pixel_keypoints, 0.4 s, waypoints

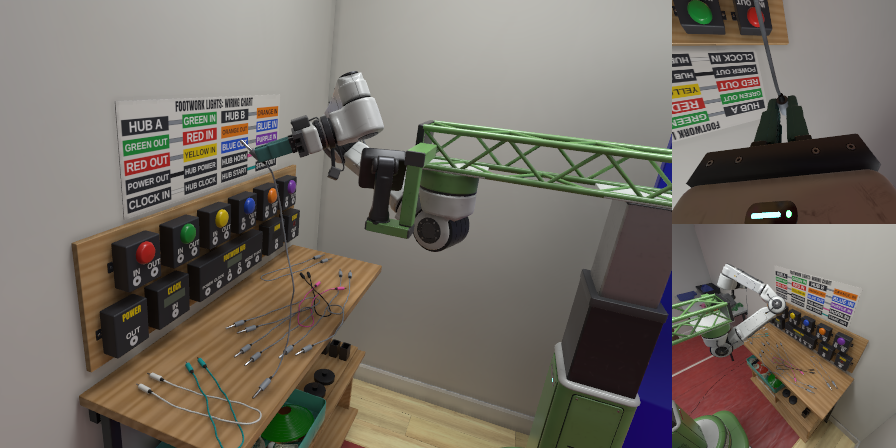R -155 -148 934, -95 31 -2, 13 34 -93, 14. Base. Camera 753, 9 -94 -33

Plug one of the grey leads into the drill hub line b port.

R467424598431471618430476634 B500500500
